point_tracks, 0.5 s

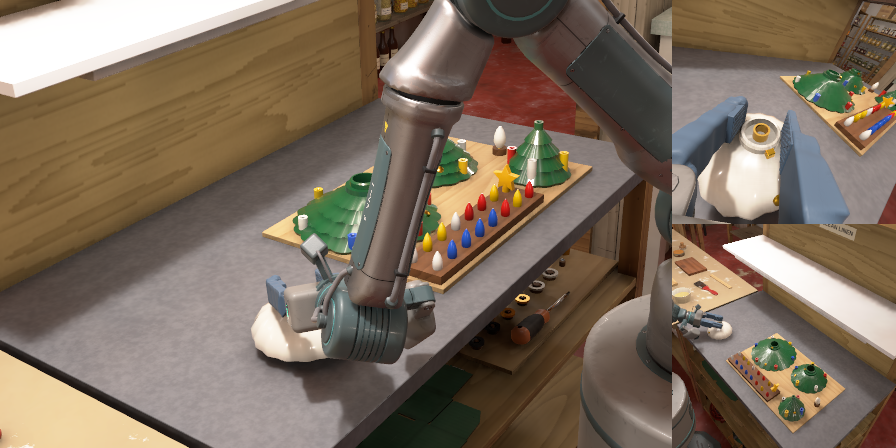R -24 76 1215, -21 -12 97, 97 -16 19, 45. Camera 690, -6 -89 -45
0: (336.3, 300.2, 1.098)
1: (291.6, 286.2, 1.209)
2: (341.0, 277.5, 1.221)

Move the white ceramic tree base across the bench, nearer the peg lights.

0: (347.8, 316.9, 1.099)
1: (306.5, 300.4, 1.211)
2: (348.5, 293.3, 1.221)
